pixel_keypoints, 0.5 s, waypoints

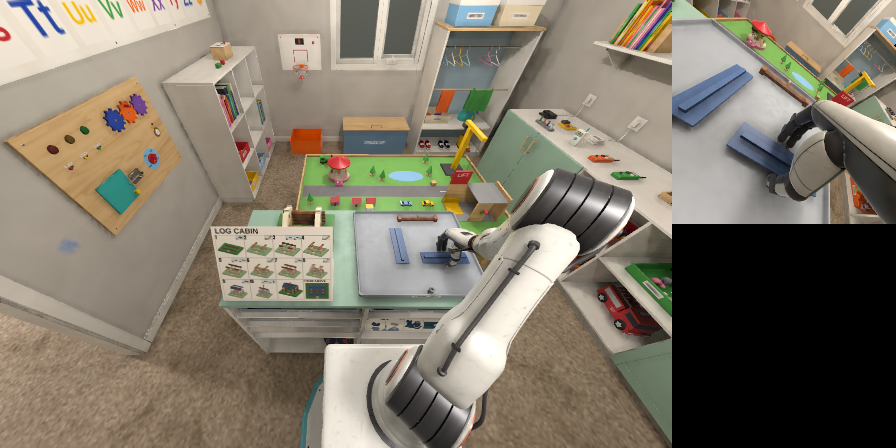R 471 137 966, 0 67 74, 1 -74 67, 64, tips 21 24 177, 33 109 178, 9 110 178, -14 57 94, -30 55 84. Base. Head 0 48. Camera 842, 0 -67 -74

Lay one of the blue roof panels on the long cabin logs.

R618521503610557508604537499t500506500i500495500m500495500r500500500l500500500 B500500500 E499500
